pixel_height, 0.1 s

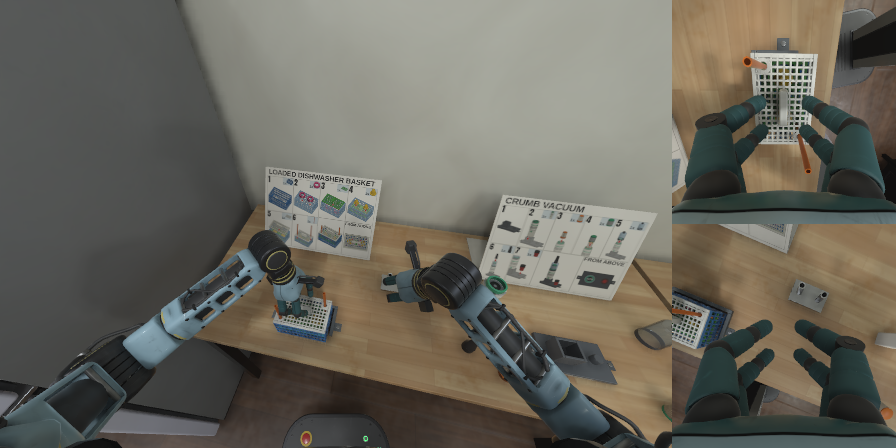R 163 532 280, -9 90 42, 98 1 20, 22, tips 19 -19 131, 19 19 131, -19 19 131, -19 -19 131. L -94 598 272, 18 98 -4, -20 0 -98, 36, tips 19 26 131, 19 -26 131, -19 -26 131, -19 26 131. Base. Head 0 47. Camera 926, 0 73 68, 100 0 0

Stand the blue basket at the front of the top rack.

R400286394500500500501i500500500m500501500r500500500 L300303314500500500488t500491498i500512496m500512496r500488496 B500500500 E501500
